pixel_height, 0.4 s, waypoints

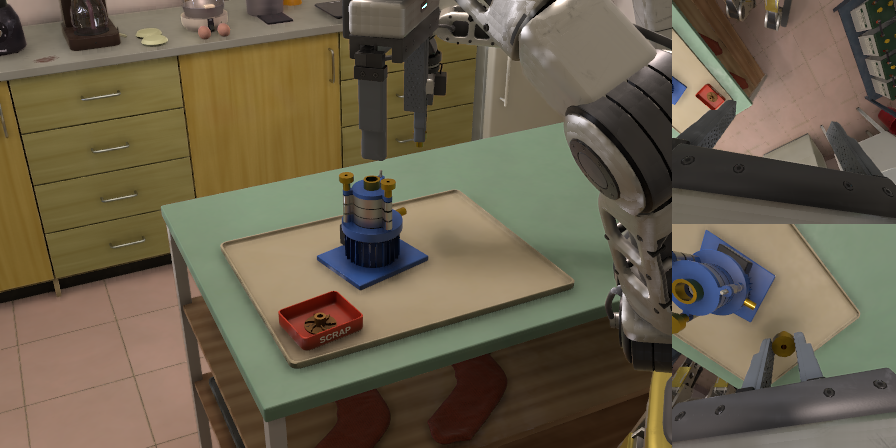R 141 576 1385, 0 100 0, 15 0 99, 26. L 47 274 686, 0 100 0, -37 0 -93, 110. Base. Camera 804, -1 49 87, 100 3 0

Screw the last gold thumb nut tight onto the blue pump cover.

R384143227500466499490 L394120530 B500500500
